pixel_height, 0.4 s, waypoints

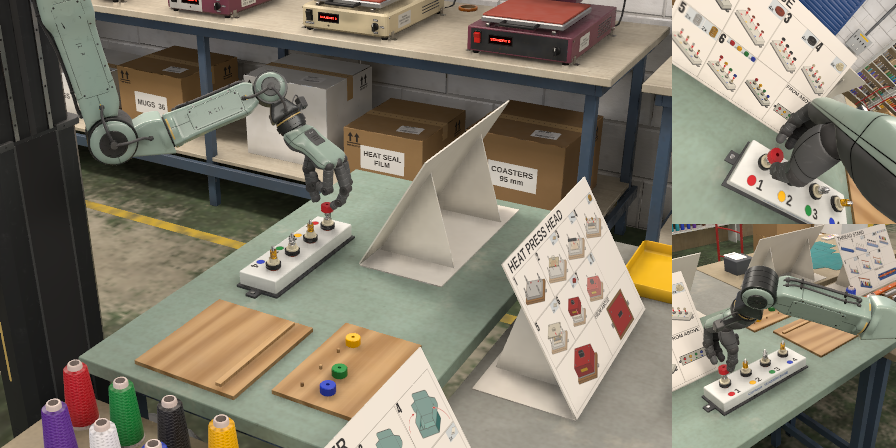R -36 876 1948, 0 100 0, 84 0 -54, 34, tips 19 30 149, 31 82 150, 8 83 150, -13 48 80. Base. Camera 988, -1 43 90, 100 2 0

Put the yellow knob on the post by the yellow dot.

R332222120500481501501t500500500i500500500m500501500r500500499 B500500500
